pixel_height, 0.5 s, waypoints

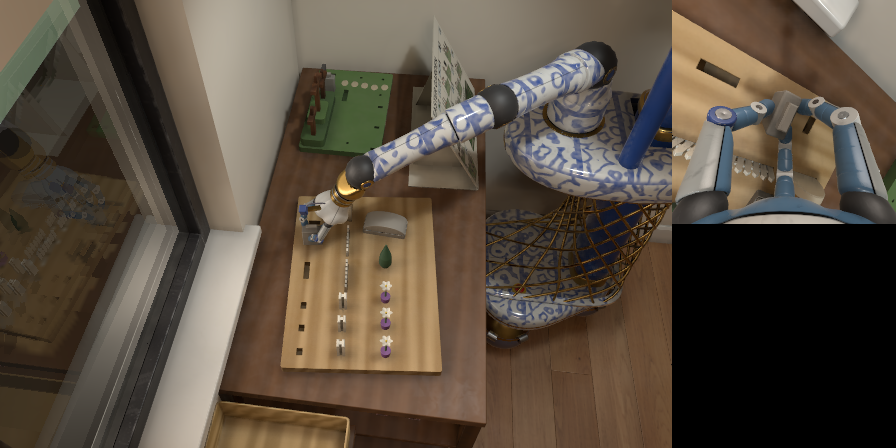R -102 1234 922, -49 87 1, 4 1 100, 27, tips 0 -20 146, 19 12 146, -18 13 145. Base. Camera 1299, -3 79 61, 100 4 0

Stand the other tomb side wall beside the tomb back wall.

R314216100501500500485t500514493i495490497m503492497
